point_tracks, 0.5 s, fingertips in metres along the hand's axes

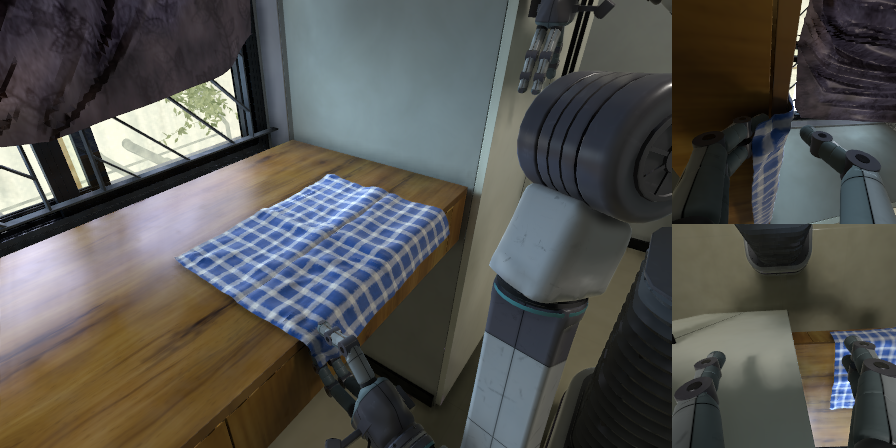R 391 -279 738, 3 85 53, -62 43 -66, 126, tips 0 -75 146, 12 74 147, -12 74 147. L -14 162 529, -59 -58 56, 10 -74 -66, 33, tips 0 26 145, 12 -24 147, -12 -25 146. Camera 1250, -2 -85 -53
0: (558.0, 4.5, 0.675)
1: (550.5, 70.3, 0.786)
2: (529.3, 84.1, 0.690)
3 thumb: (0.000, -0.075, 0.146)
4 index: (0.012, 0.074, 0.147)
5 middle: (-0.012, 0.074, 0.147)
10: (382.1, 417.6, 0.462)
11: (326.1, 330.9, 0.512)
12: (323.0, 352.0, 0.547)
13 thumb: (0.000, 0.026, 0.145)
14 index: (0.012, -0.024, 0.147)
15 middle: (-0.012, -0.025, 0.146)

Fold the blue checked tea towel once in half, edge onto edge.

0: (557.5, 4.7, 0.675)
1: (550.0, 70.4, 0.787)
2: (528.8, 84.2, 0.691)
10: (383.0, 417.4, 0.463)
11: (326.1, 335.1, 0.521)
12: (324.3, 350.9, 0.545)
13 thumb: (0.000, 0.019, 0.145)
14 index: (0.012, -0.015, 0.147)
15 middle: (-0.012, -0.017, 0.146)
